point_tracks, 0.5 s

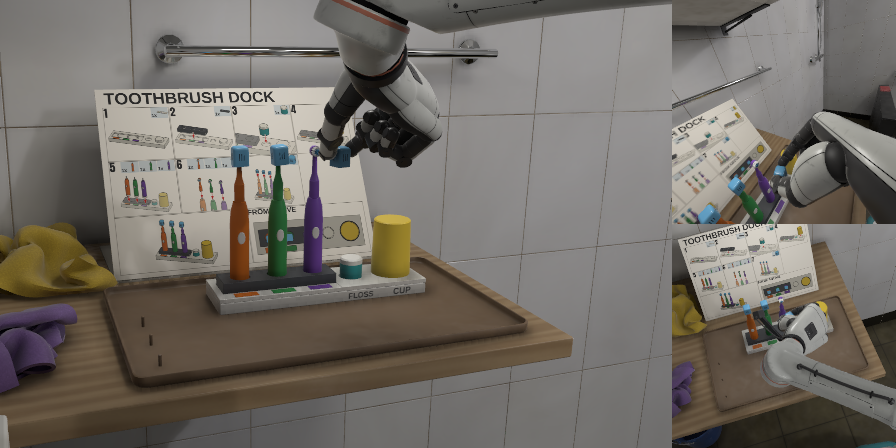R 10 -98 998, -45 54 71, 78 -14 60, 6, tips 22 47 177, 22 85 178, 9 62 99, -14 58 88, -30 56 80. Camera 1190, 3 -97 -26
0: (390.8, 81.1, 0.913)
1: (335.0, 145.8, 0.990)
2: (351.1, 144.1, 1.006)
3: (0.022, 0.047, 0.177)
4: (0.022, 0.085, 0.178)
5: (0.009, 0.062, 0.099)
6: (-0.014, 0.058, 0.088)
7: (-0.030, 0.056, 0.080)

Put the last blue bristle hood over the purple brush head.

0: (403.3, 62.7, 0.942)
1: (336.3, 129.6, 0.995)
2: (344.2, 127.9, 1.012)
3: (0.023, 0.050, 0.176)
4: (0.022, 0.082, 0.177)
5: (0.008, 0.061, 0.099)
